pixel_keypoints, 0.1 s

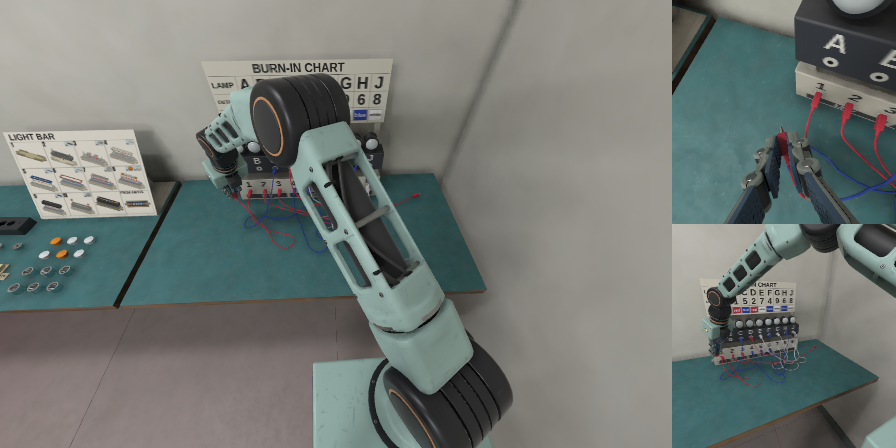R -334 -103 820, -26 30 92, 78 -50 38, 11. Camera 708, 0 -64 -77

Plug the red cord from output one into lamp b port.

R395421482401445496407442487
